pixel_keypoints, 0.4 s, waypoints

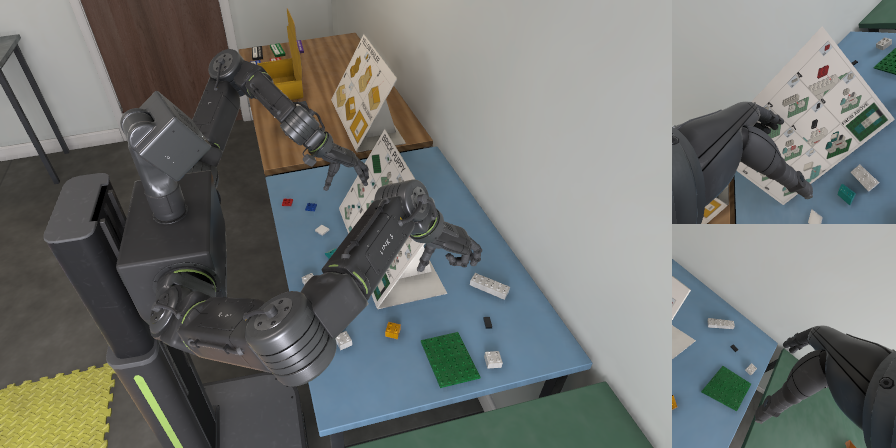R 210 74 941, 5 75 66, 98 -15 9, 81, tips 13 -11 103, 20 89 104, 5 90 105, -9 33 59, -18 33 53. L 25 -100 1249, 5 75 66, -98 16 -9, 81, tips 13 10 103, 18 -89 104, 3 -90 105, -11 -90 102, -24 -88 86. Base. Camera 1020, -6 -75 -66

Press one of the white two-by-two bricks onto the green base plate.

R605496520580575514618556523t500512501i500484501m500487500r500501497l500501497
